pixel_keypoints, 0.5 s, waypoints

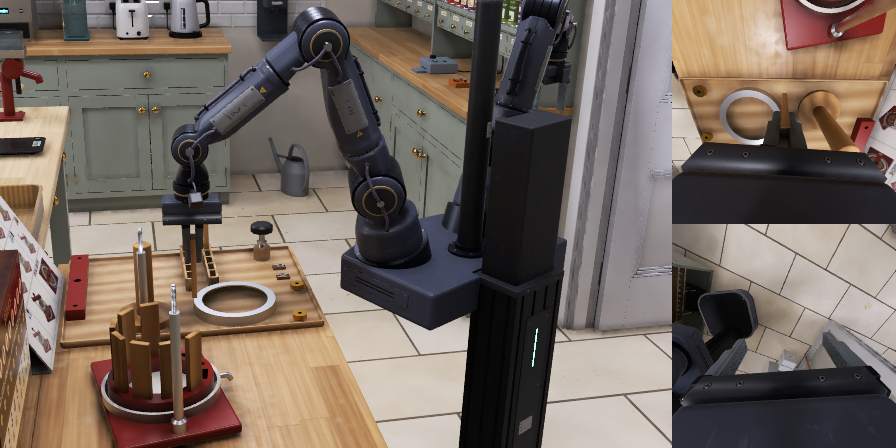R 564 -308 2354, -3 93 36, 73 -22 64, 110. L -278 62 1723, -3 93 36, -99 3 -16, 9. Base. Camera 1704, 3 -93 -36

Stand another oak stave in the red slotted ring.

R714260500 L364515388359610391371609390
